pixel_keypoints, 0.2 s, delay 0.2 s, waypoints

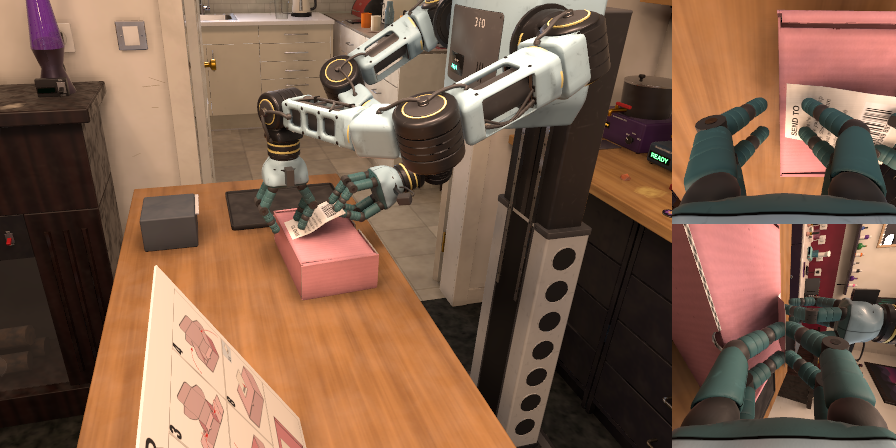R 4 -36 1077, -91 40 -12, -28 -81 -51, 0, tips 19 -4 131, 19 7 131, -19 6 131, -19 -5 130. L -96 -7 1057, -1 89 45, 95 -13 28, 35, tips 18 26 131, 19 -25 131, -19 -25 131, -19 25 131. Base. Camera 570, 1 -89 -45

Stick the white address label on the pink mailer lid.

R555437501502478500500466501t500510495i500479488m500480489r500515492 L448407499461491499437496501t500499500i500500501m500500500r500500500 B500500500
